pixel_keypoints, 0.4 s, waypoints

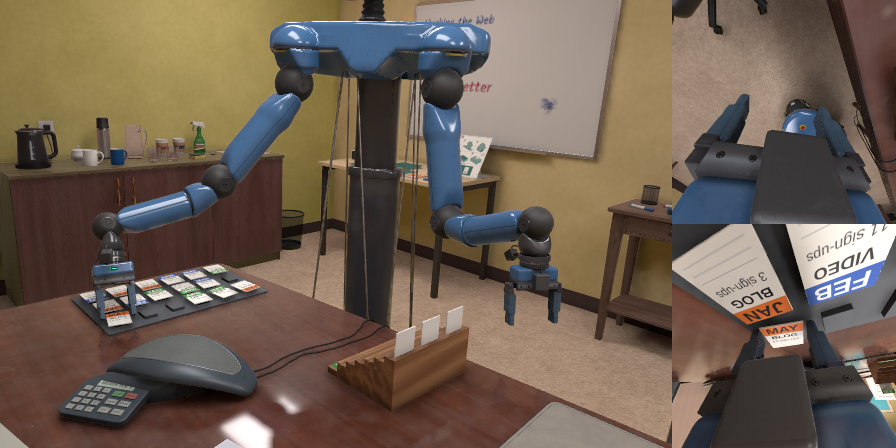R -544 221 1343, 20 96 -20, 88 -9 46, 61. L 453 217 1248, 1 99 16, -99 3 -10, 94. Base. Camera 598, 3 -97 -25

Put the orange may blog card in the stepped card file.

R277561500267634502298627498 L695563501669640500716636500 B500500500
